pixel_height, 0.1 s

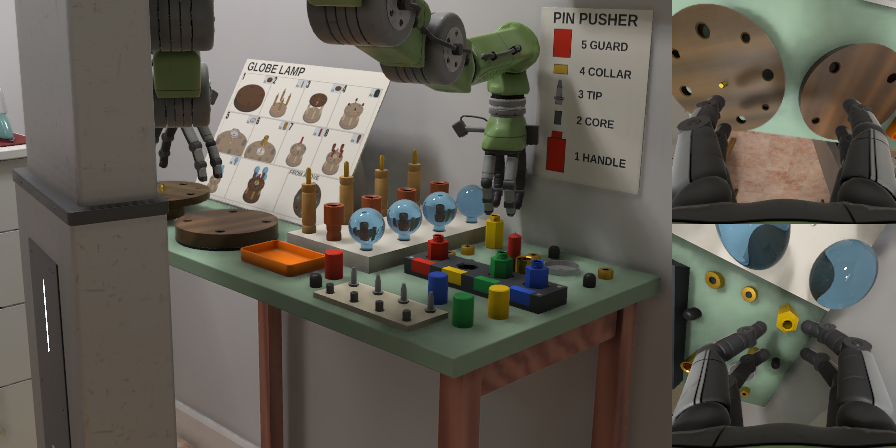R 281 368 1553, 0 100 0, 36 0 93, 37, tips 18 -26 147, 18 27 147, -18 28 147, -18 -26 146. L -282 339 1711, 0 100 0, 77 0 -64, 126, tips 18 74 147, 18 -74 147, -18 -74 147, -18 74 147. Base. Camera 448, 0 25 97, 100 0 0

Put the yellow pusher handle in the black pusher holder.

R499202080500463500499t500501500m500499500r500500500 L181167109500500500500 B500500500
